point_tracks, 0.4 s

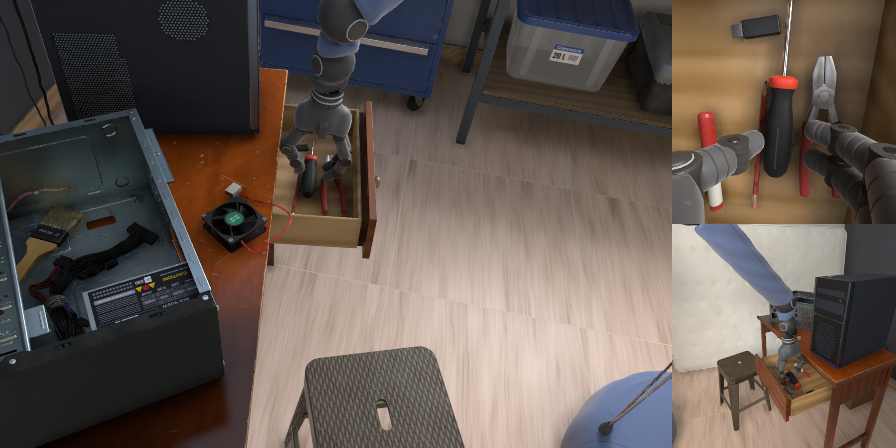R -47 -121 1273, -16 65 74, 99 12 11, 38, tips 0 -31 177, 15 29 178, -15 30 178. Camera 1470, 8 -66 -75
0: (321.1, 122.4, 1.184)
1: (299.5, 164.4, 1.270)
2: (326.4, 167.9, 1.276)
3: (0.000, -0.031, 0.177)
4: (0.015, 0.029, 0.178)
5: (-0.015, 0.030, 0.178)

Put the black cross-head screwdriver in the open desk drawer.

0: (332.5, 95.3, 1.127)
1: (304.8, 140.9, 1.208)
2: (332.7, 146.4, 1.217)
3: (0.000, -0.030, 0.176)
5: (-0.015, 0.029, 0.178)
